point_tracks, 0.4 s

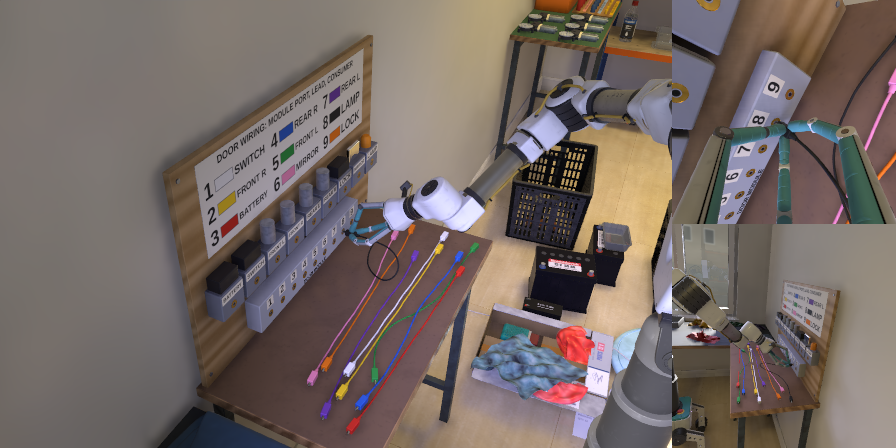R 47 19 1604, -65 27 71, 53 83 16, 6, tips 0 -4 197, 10 7 199, -10 7 199. Base. Camera 1025, 0 -82 -58
0: (385.3, 217.6, 1.519)
1: (350.2, 226.2, 1.602)
2: (355.5, 234.6, 1.606)
3: (0.000, -0.004, 0.197)
4: (0.010, 0.007, 0.199)
5: (-0.010, 0.007, 0.199)
base: (0.000, 0.000, 0.000)

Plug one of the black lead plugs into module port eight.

0: (383.3, 216.9, 1.520)
1: (347.2, 223.6, 1.602)
2: (354.6, 235.5, 1.609)
3: (-0.001, 0.002, 0.196)
4: (-0.020, -0.003, 0.185)
5: (0.022, -0.002, 0.185)
